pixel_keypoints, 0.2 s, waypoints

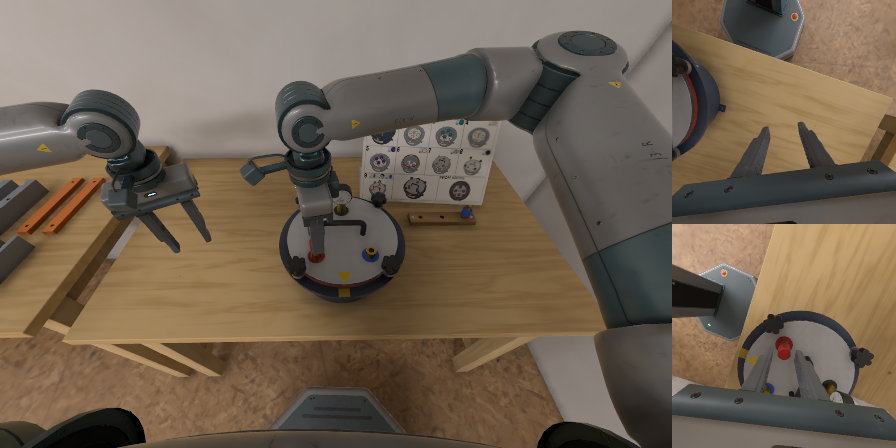R -42 31 515, 0 65 76, -23 -74 63, 40. L -311 35 529, 0 65 76, -89 35 -30, 52. Base. Camera 605, 0 -65 -76

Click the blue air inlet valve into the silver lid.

R492419443496509451491476455 L325462500 B500500500
